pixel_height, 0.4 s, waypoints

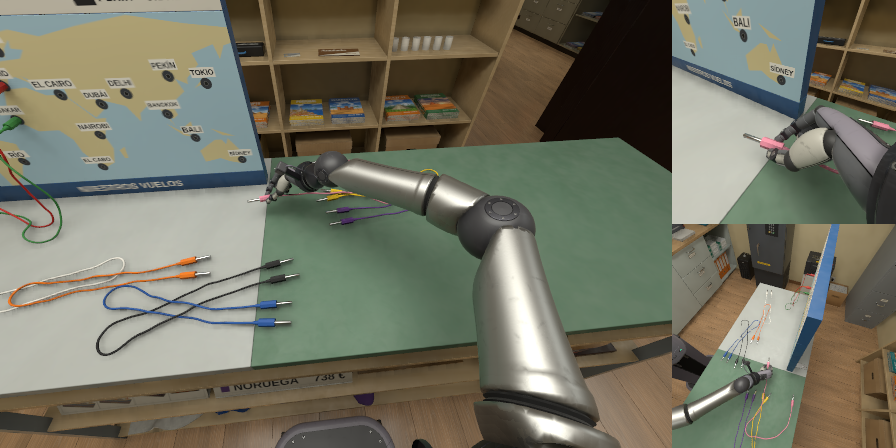R -162 434 470, -67 71 -22, -28 3 96, 4, tips 13 27 104, 14 50 106, 6 38 53, -8 35 47. Base. Head -6 49. Camera 489, 0 75 66, 100 0 0

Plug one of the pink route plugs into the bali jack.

R263192094463522524496t501508498i501492498m500500501r500500501 B500500500
